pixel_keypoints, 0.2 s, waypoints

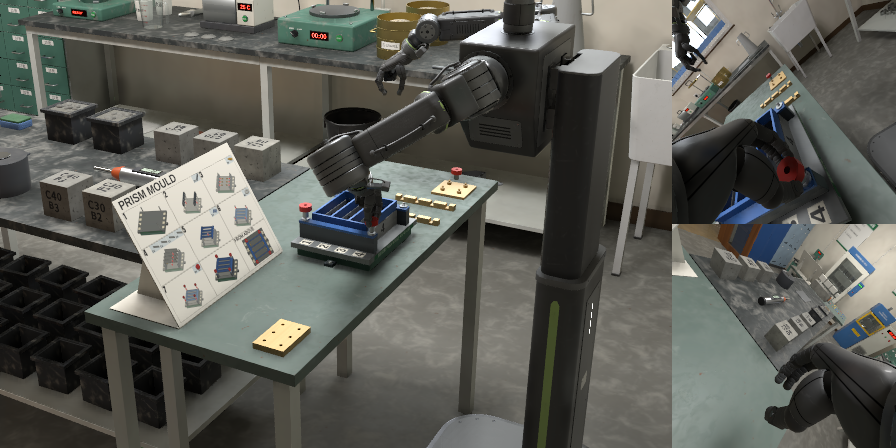R 156 -370 2613, 2 91 40, -97 -8 22, 27, tips 12 19 105, 20 59 105, 5 60 105, -8 34 55, -18 33 50. L 83 -10 2200, 2 90 43, -35 41 -84, 23, tips 13 -21 104, 20 -57 105, 5 -57 105, -9 -36 47, -18 -35 43. Base. Camera 1815, -1 -91 -41

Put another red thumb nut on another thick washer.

R555237500564301500544300500t500500500m500501500r500500500l500500499 L534422500532496503536488497t502479494i499512497m500509497r500501500l501501501 B500500500
